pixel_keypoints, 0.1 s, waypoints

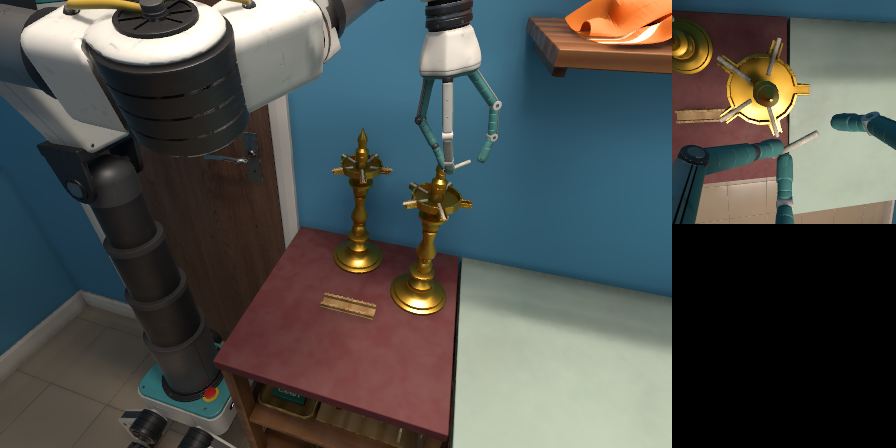R 188 -98 578, 18 82 54, 66 31 -69, 35, tips 0 -7 200, 48 28 199, -7 5 200. Camera 638, -1 -80 -60

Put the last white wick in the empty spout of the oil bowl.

R629293529618397519638406533t500505498i500500500m504493498
